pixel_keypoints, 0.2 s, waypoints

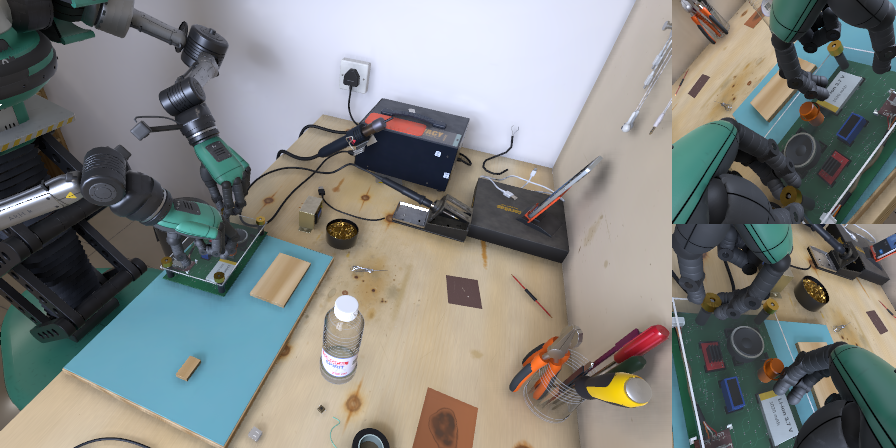R -230 54 687, -7 77 63, 89 -24 39, 47, tips 15 16 124, 24 78 125, 6 78 125, -10 41 65, -22 40 58. L -222 -31 788, -7 77 64, -78 -44 44, 9, tips 15 -35 124, 24 -59 125, 6 -58 125, -9 -40 63, -21 -39 58. Base. Camera 558, 7 -77 -64

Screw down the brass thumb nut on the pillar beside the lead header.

R358468508348558505388542508t500499500i500500500m500500500r500500500l500500499 L383398500387472499392479502t502486496i498508497m500506497r500500498l501500498
